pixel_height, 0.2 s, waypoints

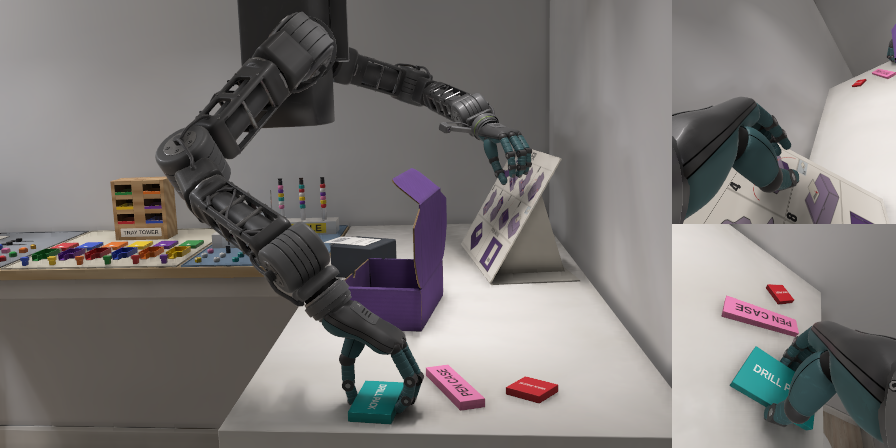R 40 407 977, 0 100 0, 97 0 -24, 53, tips 15 11 125, 21 78 125, 4 78 125, -13 79 122. L 367 195 1656, 15 91 -39, -34 42 84, 29, tips 15 -25 125, 21 -69 125, 4 -68 125, -13 -69 121. Base. Camera 422, -1 17 99, 100 5 0

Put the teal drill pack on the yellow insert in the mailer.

R378390022500500500485t500515499i500491499m500494499r500498500 L508174227500500500501t500500500m499500500r500500500 B500500500
